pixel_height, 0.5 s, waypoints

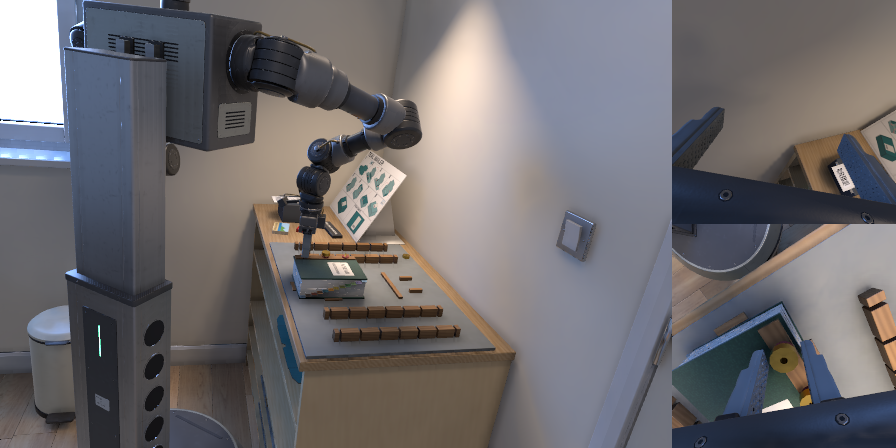R -20 556 1331, 0 100 0, 5 0 100, 33. L -436 218 1810, 19 49 85, 98 -2 -21, 110. Base. Camera 652, 4 33 94, 99 -12 0

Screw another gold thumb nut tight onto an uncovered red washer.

R305249096501416501500 B500500500
